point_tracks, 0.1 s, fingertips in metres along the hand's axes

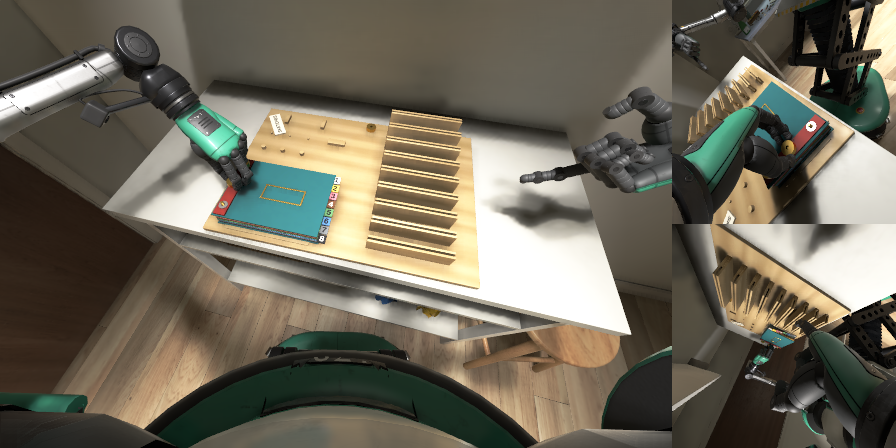R 315 -125 310, -90 -43 -6, -31 52 80, 56, tips 17 21 106, 26 143 97, 6 40 64, -10 38 59, -21 38 54. L -211 -91 490, 0 50 86, -86 -44 25, 20, tips 14 -29 125, 24 -65 125, 6 -63 125, -10 -42 56, -22 -42 51. Base. Head 1 52. Camera 447, 0 -49 -87
0: (656.3, 167.0, 0.318)
1: (616.6, 97.8, 0.280)
2: (550.3, 148.0, 0.340)
3 thumb: (0.017, 0.021, 0.106)
4 index: (0.026, 0.143, 0.097)
5 middle: (0.006, 0.040, 0.064)
6 ring: (-0.010, 0.038, 0.059)
7 little: (-0.021, 0.038, 0.054)
10: (203.5, 128.3, 0.386)
11: (223.7, 174.2, 0.495)
12: (238.8, 182.0, 0.485)
13 thumb: (0.014, -0.029, 0.125)
14 index: (0.024, -0.065, 0.125)
15 middle: (0.006, -0.063, 0.125)
16 ring: (-0.010, -0.042, 0.056)
17 little: (-0.022, -0.042, 0.051)
base: (0.000, 0.000, 0.000)
head: (0.024, 0.915)

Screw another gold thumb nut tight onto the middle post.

0: (657.1, 166.9, 0.317)
1: (616.9, 97.7, 0.279)
2: (550.6, 148.0, 0.340)
5 middle: (0.005, 0.040, 0.065)
6 ring: (-0.010, 0.038, 0.060)
7 little: (-0.020, 0.037, 0.054)
10: (202.6, 127.7, 0.385)
11: (219.6, 177.1, 0.489)
12: (242.0, 178.7, 0.487)
13 thumb: (0.015, -0.026, 0.125)
14 index: (0.024, -0.069, 0.125)
15 middle: (0.006, -0.067, 0.125)
16 ring: (-0.010, -0.042, 0.057)
17 little: (-0.021, -0.042, 0.051)
head: (0.025, 0.914)
